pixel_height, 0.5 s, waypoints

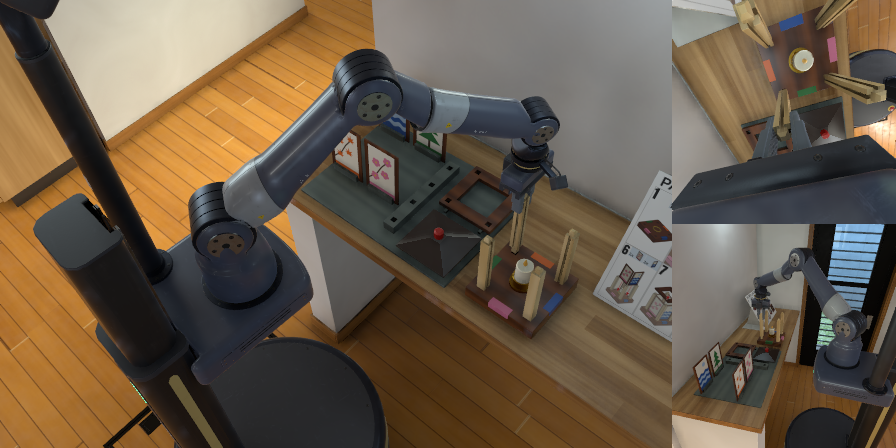R 261 1098 908, 0 100 0, -70 0 -71, 19. Base. Camera 1298, -8 78 63, 99 11 0

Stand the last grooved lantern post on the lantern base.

R520206187500500500481 B500500500
